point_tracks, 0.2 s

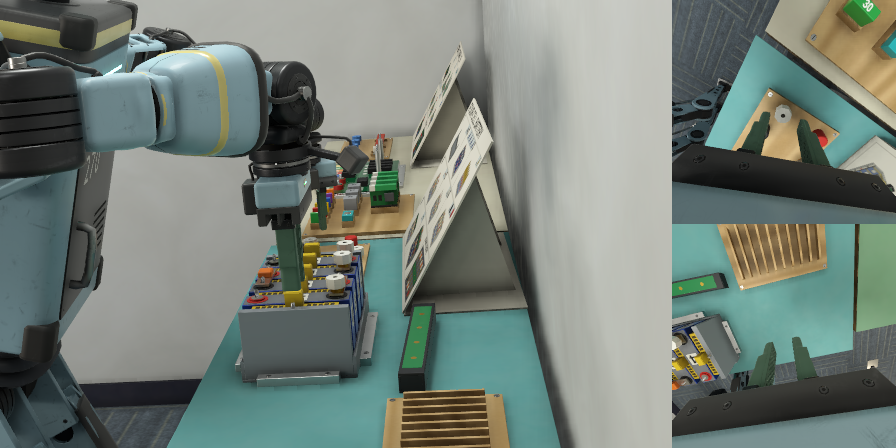R -49 59 1200, 9 97 24, -9 25 -96, 24. L -49 2 1993, 8 96 26, 96 -14 23, 39. Base. Camera 572, -9 -96 -26
0: (281.3, 171.4, 1.171)
1: (294.5, 268.9, 1.221)
2: (289.5, 280.5, 1.179)
10: (303.0, 161.9, 1.962)
11: (323.9, 221.8, 2.000)
12: (293.7, 226.3, 1.986)
base: (0.000, 0.000, 0.000)

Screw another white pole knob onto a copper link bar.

10: (302.7, 167.5, 1.964)
11: (323.8, 227.1, 2.002)
12: (293.6, 231.8, 1.989)
